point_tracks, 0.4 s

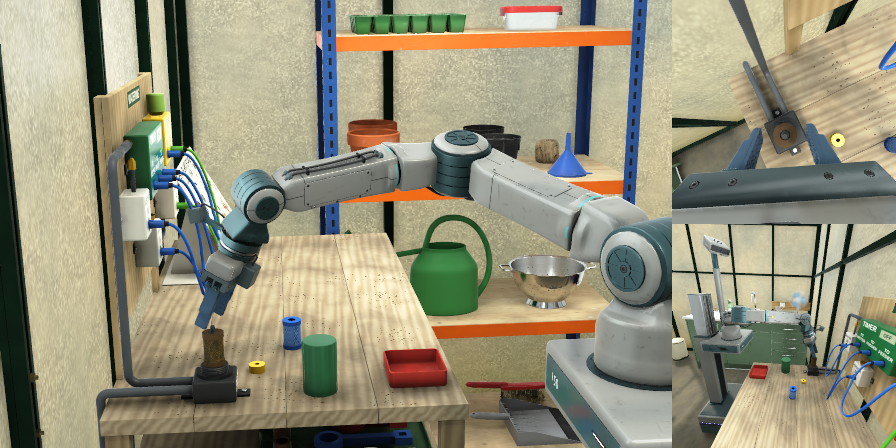R -207 149 1515, -38 86 35, 30 -24 92, 56. Base. Camera 650, -2 -97 -24
0: (234.9, 251.3, 1.474)
1: (200.5, 320.4, 1.480)
2: (219.8, 305.1, 1.550)
base: (0.000, 0.000, 0.000)

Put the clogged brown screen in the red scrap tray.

0: (235.6, 262.8, 1.479)
1: (201.2, 331.6, 1.485)
2: (220.4, 315.9, 1.555)
